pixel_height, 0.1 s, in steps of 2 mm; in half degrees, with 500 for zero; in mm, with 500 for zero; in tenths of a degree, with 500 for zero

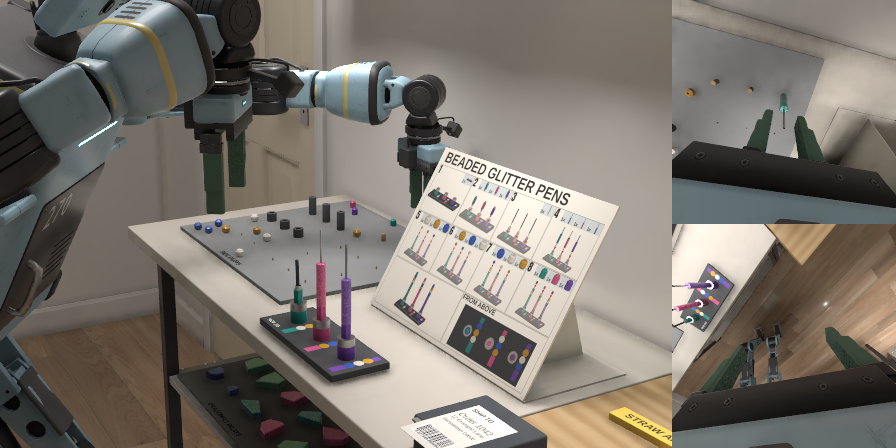R -132 321 1177, 0 100 0, -11 0 -99, 110. L 163 531 1843, 0 100 -1, 48 -1 -88, 32. Base. Camera 1454, 0 30 96, 100 0 0

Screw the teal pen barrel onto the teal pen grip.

R226189567 L421218447500500500500
